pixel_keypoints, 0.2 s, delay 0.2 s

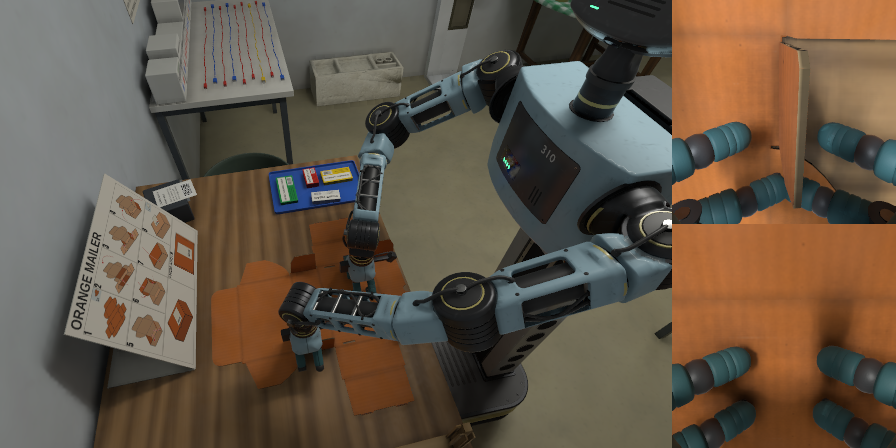R 61 168 1038, 0 65 76, 22 74 -63, 34, tips 19 -25 110, 19 25 109, -19 25 109, -19 -25 109. L -67 297 898, 0 65 76, 22 74 -63, 34, tips 19 25 110, 19 -25 110, -19 -5 111, -19 6 112. Base. Camera 897, 0 -65 -76

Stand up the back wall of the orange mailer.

R524555508518578510524608505t500496503i500505503m500504503r500496503 L469654500475702503471673498t500500499i500499501m500508495r500492495 B500500500
